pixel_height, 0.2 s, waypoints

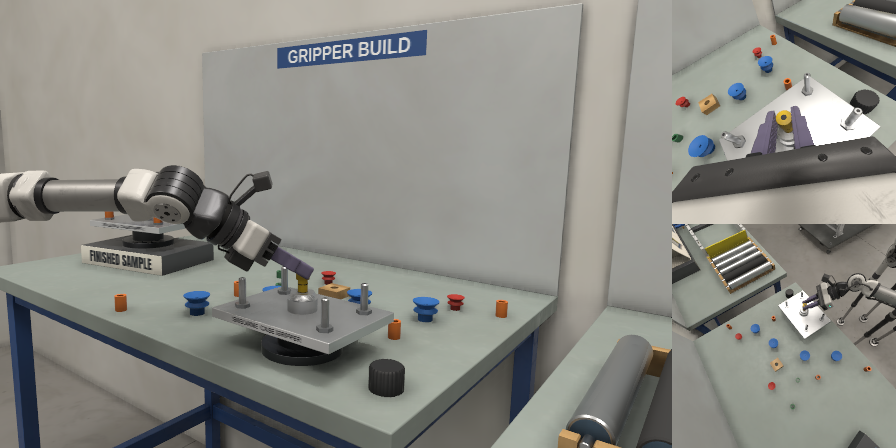R -52 201 810, 77 54 34, 40 0 -92, 20. Base. Camera 335, 0 16 99, 100 -2 0

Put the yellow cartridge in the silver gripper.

R300269132500500500480
